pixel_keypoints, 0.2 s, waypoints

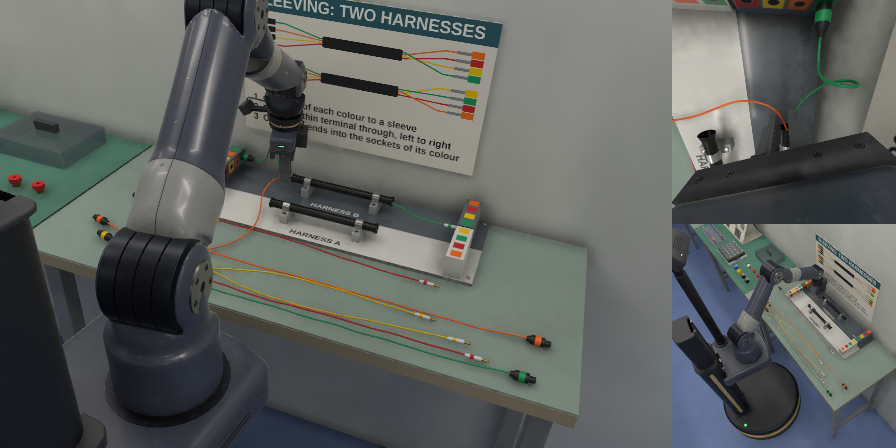R -106 -109 1313, -5 73 68, 7 -67 73, 14. Base. Camera 691, 6 -83 -55

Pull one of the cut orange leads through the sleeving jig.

R449350500448430498450413502 B500500500
